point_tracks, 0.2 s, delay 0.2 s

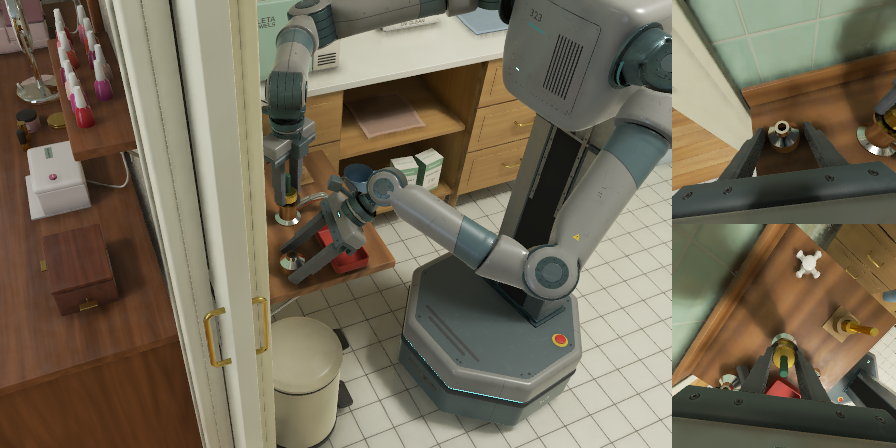R -105 -68 1377, -5 71 70, 60 -54 59, 39. L -91 80 1310, -74 59 32, -26 -69 68, 71. Camera 1858, 5 -71 -70
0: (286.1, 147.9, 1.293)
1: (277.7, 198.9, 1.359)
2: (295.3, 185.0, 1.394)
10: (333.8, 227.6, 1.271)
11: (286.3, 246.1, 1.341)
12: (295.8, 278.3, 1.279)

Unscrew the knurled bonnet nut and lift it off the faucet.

0: (285.7, 148.1, 1.293)
1: (289.1, 199.3, 1.360)
2: (283.8, 184.7, 1.393)
10: (351.8, 211.5, 1.257)
11: (303.5, 229.8, 1.329)
12: (312.0, 261.8, 1.266)
